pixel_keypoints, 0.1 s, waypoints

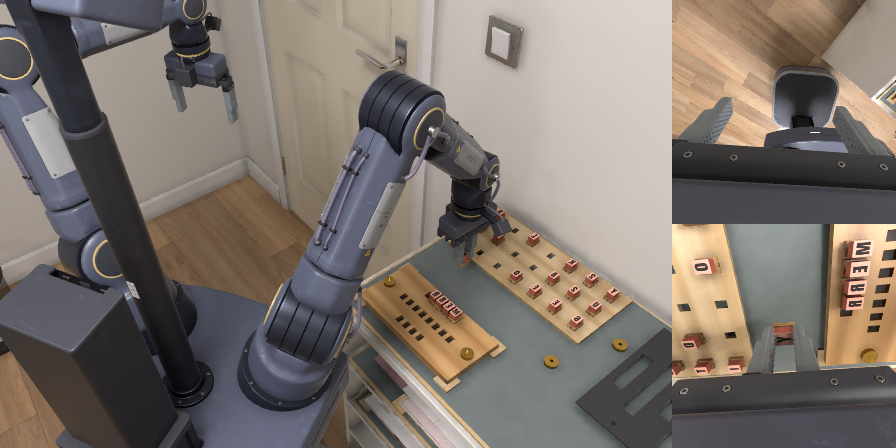R 256 62 1219, 6 72 69, -81 44 -39, 19. L -258 -227 1214, 5 73 68, 91 25 -33, 110. Base. Camera 984, -5 -73 -68

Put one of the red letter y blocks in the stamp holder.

R609495485608557483601564488 L358247500398338500344321500 B500500500
